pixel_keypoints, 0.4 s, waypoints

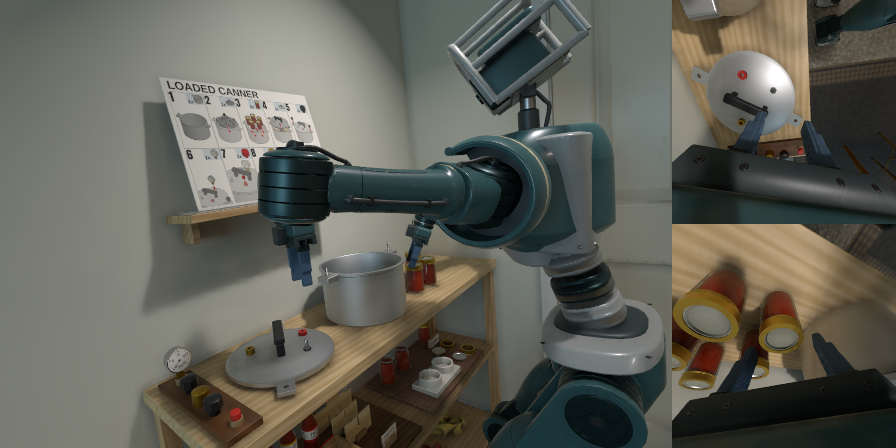R 246 121 1126, -28 94 18, -14 14 -98, 76. L -73 112 728, 13 99 11, 45 4 -89, 50. Base. Camera 397, -12 -98 -13

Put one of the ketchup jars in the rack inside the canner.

R586514503573559503576571503 L457494500471582500459573500 B500500500
